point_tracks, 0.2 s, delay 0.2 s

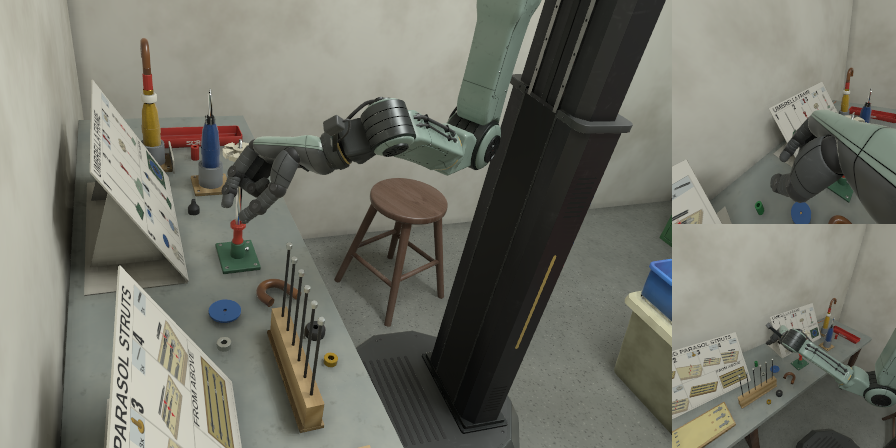R -152 -29 886, -60 80 -1, -69 -51 51, 11, tips 19 35 149, 21 79 150, 8 52 90, -13 48 80. Base. Camera 757, 12 -82 -55
0: (283.9, 143.4, 0.887)
1: (244.4, 209.4, 0.879)
2: (232.5, 199.7, 0.894)
3: (0.019, 0.035, 0.149)
4: (0.021, 0.079, 0.150)
5: (0.008, 0.052, 0.090)
6: (-0.013, 0.048, 0.080)
base: (0.000, 0.000, 0.000)

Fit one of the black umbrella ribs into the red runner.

0: (295.8, 162.3, 0.882)
1: (246.3, 221.6, 0.866)
2: (239.3, 214.8, 0.879)
3: (0.019, 0.040, 0.148)
4: (0.021, 0.074, 0.149)
5: (0.008, 0.052, 0.089)
6: (-0.013, 0.049, 0.078)
